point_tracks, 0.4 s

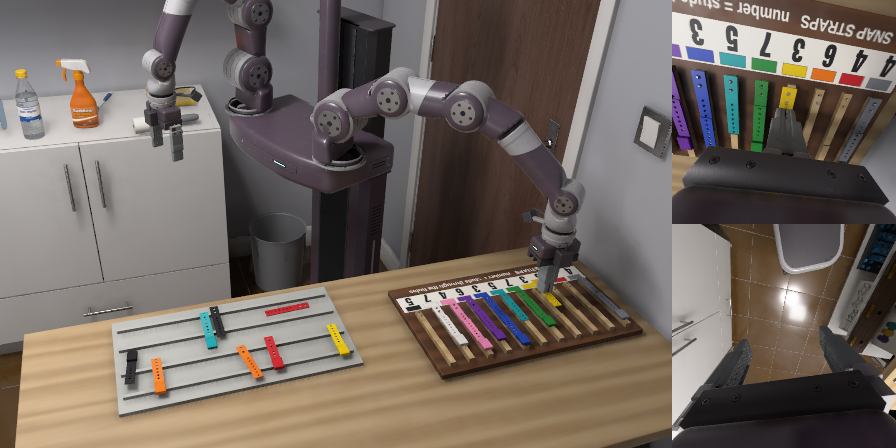R -437 -195 1743, -4 85 53, 65 42 -63, 94. L 464 136 1493, -4 85 52, 96 -12 27, 2. Base. Camera 950, 3 -85 -53
0: (162.0, 104.2, 1.680)
1: (155.7, 140.2, 1.779)
2: (177.4, 155.7, 1.707)
10: (555.5, 239.1, 1.430)
11: (548.5, 283.6, 1.496)
12: (539.8, 285.1, 1.490)
base: (0.000, 0.000, 0.000)

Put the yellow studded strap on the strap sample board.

0: (161.8, 104.3, 1.679)
1: (155.6, 140.2, 1.779)
2: (177.3, 155.8, 1.707)
10: (557.2, 241.1, 1.435)
11: (550.1, 285.4, 1.501)
12: (542.4, 286.9, 1.495)
